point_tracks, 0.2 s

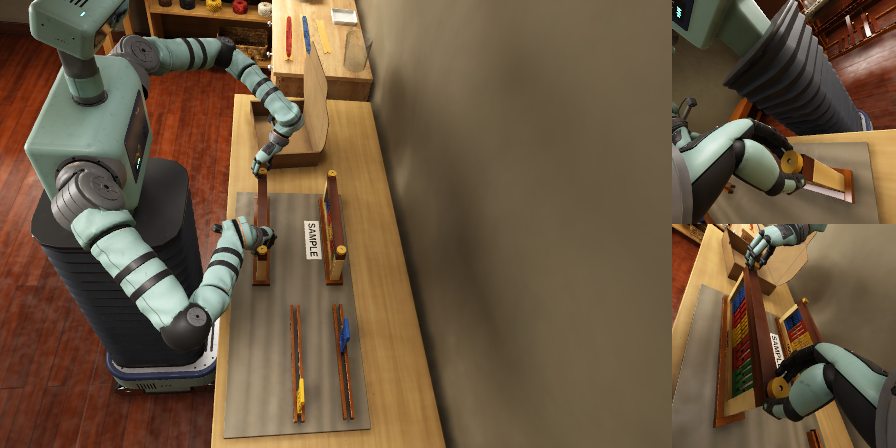R -212 70 1287, -14 61 78, 63 -55 54, 30, tips 12 18 104, 20 61 105, 5 61 105. L -237 -172 1473, -14 61 78, 63 -55 55, 30, tips 13 -18 105, 20 -60 105, 5 -61 105. Base. Camera 2058, 14 -61 -78
0: (261.2, 222.0, 1.194)
1: (254.1, 252.9, 1.274)
2: (266.8, 242.7, 1.301)
3: (0.012, 0.018, 0.104)
4: (0.020, 0.061, 0.105)
5: (0.005, 0.061, 0.105)
10: (262.9, 142.6, 1.379)
11: (267.6, 166.4, 1.486)
12: (256.6, 174.0, 1.459)
13: (0.013, -0.018, 0.105)
14: (0.020, -0.060, 0.105)
15: (0.005, -0.061, 0.105)
base: (0.000, 0.000, 0.000)

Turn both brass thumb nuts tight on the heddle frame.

0: (261.2, 221.9, 1.194)
1: (255.0, 251.9, 1.276)
2: (265.7, 243.4, 1.299)
3: (0.012, 0.023, 0.104)
4: (0.020, 0.057, 0.106)
5: (0.005, 0.056, 0.105)
10: (262.8, 142.5, 1.379)
11: (266.4, 167.1, 1.484)
12: (257.7, 173.1, 1.462)
13: (0.013, -0.025, 0.105)
14: (0.020, -0.055, 0.105)
15: (0.005, -0.056, 0.105)
